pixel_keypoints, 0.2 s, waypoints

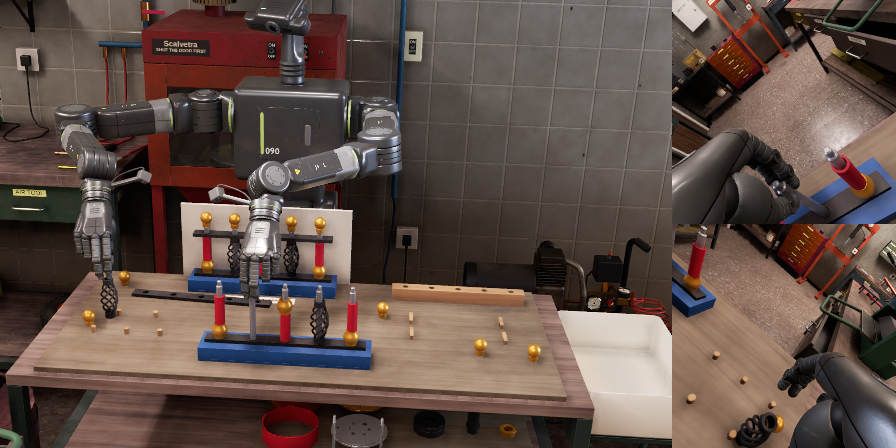R -485 90 1836, 4 95 31, 10 30 -95, 65, tips 15 6 124, 24 86 125, 7 86 125, -10 41 66, -21 39 60. L -163 131 1687, -3 96 27, 6 -27 96, 2, tips 15 -38 124, 24 -55 126, 6 -56 126, -10 -43 56, -22 -41 51. Base. Camera 1755, 3 -94 -35

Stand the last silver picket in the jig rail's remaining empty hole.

R266501506276571504270591508t500504500i500495500m500495500r500500499l500500500 L416509500417593501415600498t500501500i500499500m500499500r500501500l501501501 B500501500
